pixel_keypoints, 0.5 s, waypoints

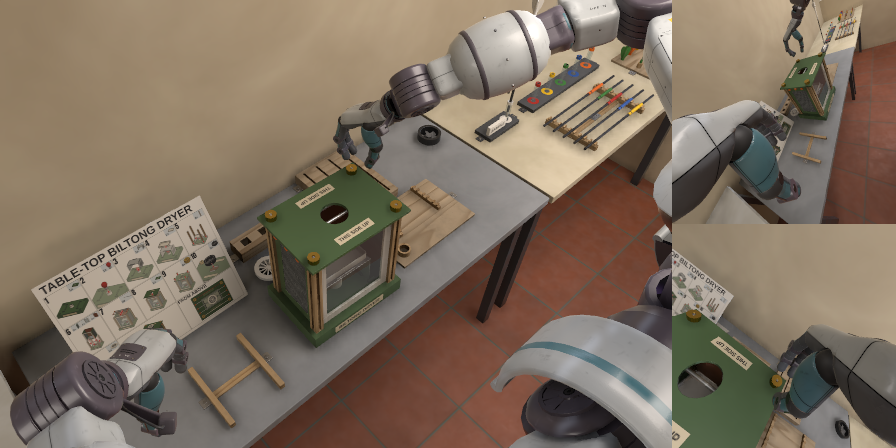R 53 -157 1328, 0 66 75, -75 -50 44, 37, tips 21 29 153, 34 86 154, 9 86 154. L -251 250 850, 0 66 75, -8 75 -66, 77, tips 21 -9 154, 30 -106 155, 6 -107 154. Base. Camera 1241, 0 -66 -75

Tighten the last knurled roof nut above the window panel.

R564390456570463455551439462t500500500i500501500 L310691499321798499339706499t500500500i500500500m500500500 B500500500
